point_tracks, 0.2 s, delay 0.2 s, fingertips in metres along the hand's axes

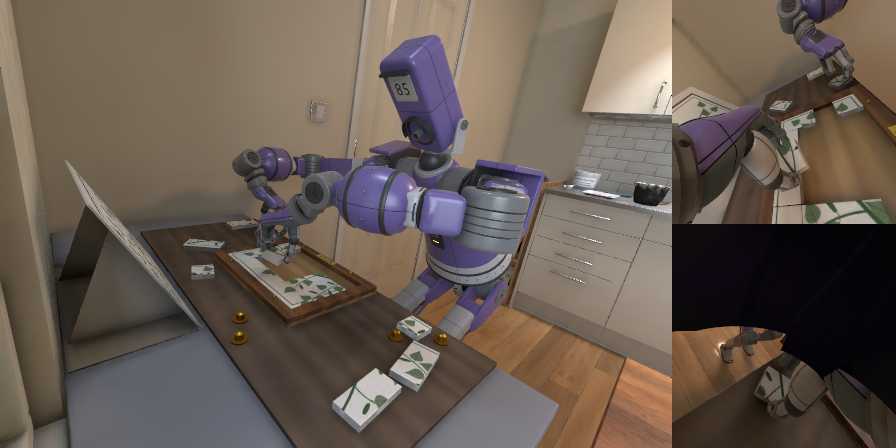R -200 13 1029, -11 95 30, 91 22 -34, 56, tips 15 11 124, 24 82 125, 6 83 125, -10 40 66. L -138 66 742, -20 89 40, 82 37 -43, 45, tips 15 -16 125, 24 -76 125, 6 -76 125, -11 -43 56. Base. Camera 383, 11 -95 -30
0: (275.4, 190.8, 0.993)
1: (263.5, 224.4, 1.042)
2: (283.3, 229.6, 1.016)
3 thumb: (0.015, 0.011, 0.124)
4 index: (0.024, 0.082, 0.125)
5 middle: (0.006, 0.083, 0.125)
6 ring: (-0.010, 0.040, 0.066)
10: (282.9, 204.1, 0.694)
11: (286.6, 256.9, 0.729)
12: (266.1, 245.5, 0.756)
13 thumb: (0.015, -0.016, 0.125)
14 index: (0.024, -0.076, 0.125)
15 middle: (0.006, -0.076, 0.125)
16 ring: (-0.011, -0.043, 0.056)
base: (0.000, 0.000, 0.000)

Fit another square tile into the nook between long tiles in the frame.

0: (275.3, 190.7, 0.993)
1: (263.4, 224.3, 1.042)
2: (283.3, 229.5, 1.015)
6 ring: (-0.010, 0.040, 0.065)
10: (277.0, 203.1, 0.758)
11: (275.3, 250.5, 0.794)
12: (265.3, 240.7, 0.825)
13 thumb: (0.015, -0.029, 0.123)
14 index: (0.023, -0.069, 0.124)
15 middle: (0.006, -0.070, 0.123)
